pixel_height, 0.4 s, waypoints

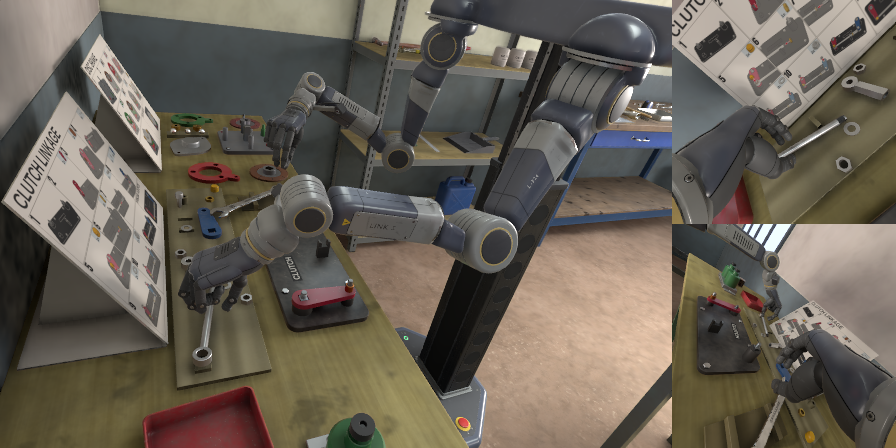R -68 400 918, -12 89 -44, -24 -45 -86, 24, tips 15 27 125, 23 66 126, 6 66 125, -10 40 66, -21 39 59. L -126 476 499, -5 100 1, 99 5 13, 22, tips 15 -28 124, 23 -65 126, 6 -65 125, -10 -40 66, -22 -39 60. Base. Camera 527, 8 51 85, 99 -15 0

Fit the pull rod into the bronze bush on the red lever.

R280158130497498501501t500500500i500501500m500501500r500501499l500500500 L207303045498495498501t500500501i500500500m500500500r500500500l500500500 B500500500
